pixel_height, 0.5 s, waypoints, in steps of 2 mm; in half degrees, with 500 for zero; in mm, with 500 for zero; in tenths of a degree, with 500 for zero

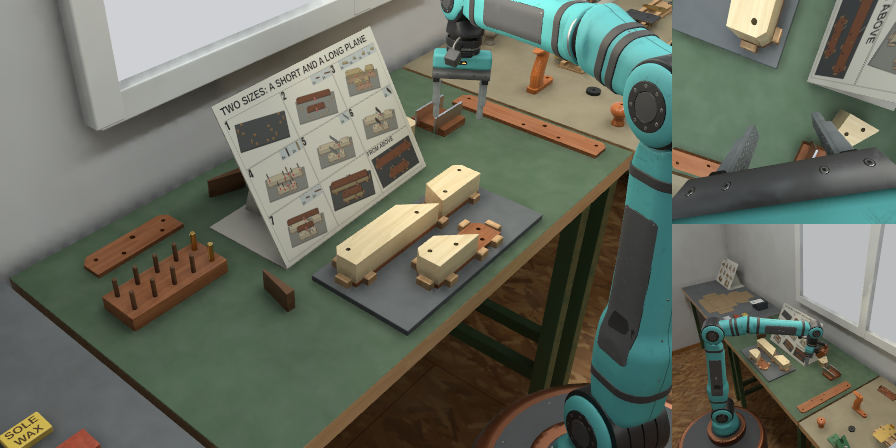R 238 773 1418, -2 99 -14, -99 0 15, 74. Base. Camera 1730, 0 60 80, 100 1 0

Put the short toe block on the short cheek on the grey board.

R424090478482428498500 B500500500
